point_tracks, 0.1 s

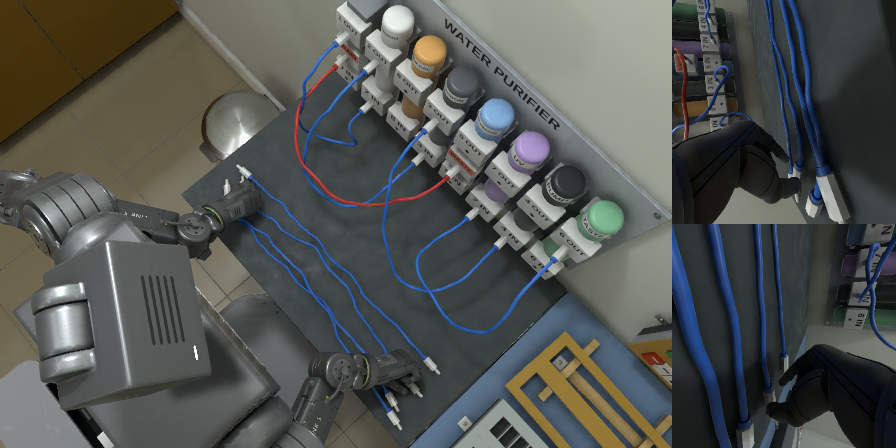R 147 317 1221, 52 69 51, 72 -67 18, 13, tips 13 21 105, 13 58 105, 6 36 62, -8 34 55, -18 33 50. L -199 -73 1326, -10 -54 84, -99 12 -3, 12, tips 13 -22 104, 13 -57 105, 6 -37 62, -8 -34 56, -18 -32 50. Base. Camera 1286, 0 -26 -97
0: (379.9, 346.3, 1.160)
1: (402.8, 387.2, 1.218)
2: (414.3, 375.3, 1.224)
3: (0.013, 0.021, 0.105)
4: (0.013, 0.058, 0.105)
5: (0.006, 0.036, 0.062)
6: (-0.008, 0.034, 0.055)
7: (-0.018, 0.033, 0.050)
10: (241.6, 218.9, 1.225)
11: (236.1, 190.3, 1.325)
12: (250.6, 188.5, 1.326)
13: (0.013, -0.022, 0.104)
14: (0.013, -0.057, 0.105)
15: (0.006, -0.037, 0.062)
16: (-0.008, -0.034, 0.056)
17: (-0.018, -0.032, 0.050)
base: (0.000, 0.000, 0.000)

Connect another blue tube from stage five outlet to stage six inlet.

0: (379.5, 346.4, 1.168)
1: (402.2, 387.1, 1.227)
2: (413.7, 375.0, 1.233)
5: (0.006, 0.035, 0.061)
6: (-0.009, 0.034, 0.055)
10: (242.7, 219.4, 1.233)
11: (236.8, 191.5, 1.333)
12: (251.4, 189.6, 1.335)
15: (0.005, -0.037, 0.062)
